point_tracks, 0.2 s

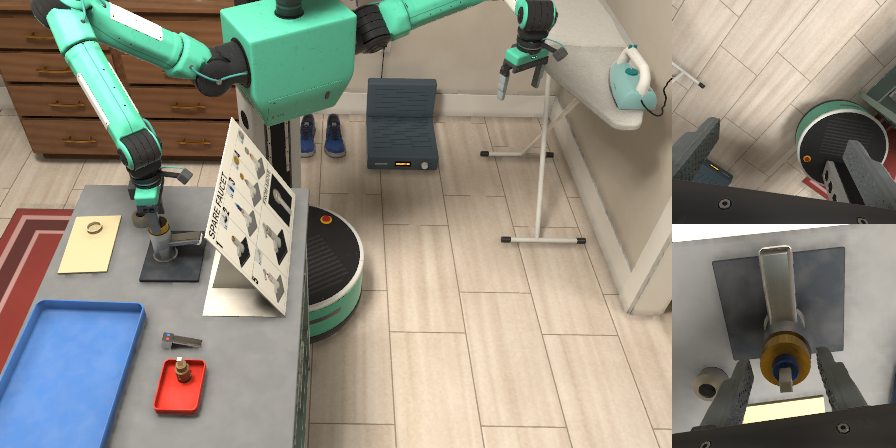R -425 -12 1500, -1 71 70, 8 70 -71, 56. L 489 -362 1683, -1 71 70, -87 35 -36, 110. Base. Camera 1187, 1 -71 -70
0: (146.8, 179.9, 1.415)
1: (158.6, 207.1, 1.527)
2: (154.7, 229.4, 1.473)
10: (527.7, 47.0, 1.599)
11: (498.8, 94.3, 1.660)
12: (535.8, 81.2, 1.707)
base: (0.000, 0.000, 0.000)

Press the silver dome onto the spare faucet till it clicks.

0: (146.1, 172.7, 1.406)
1: (155.0, 199.5, 1.521)
2: (157.2, 224.2, 1.460)
10: (527.7, 47.0, 1.599)
11: (498.9, 94.3, 1.660)
12: (535.8, 81.2, 1.707)
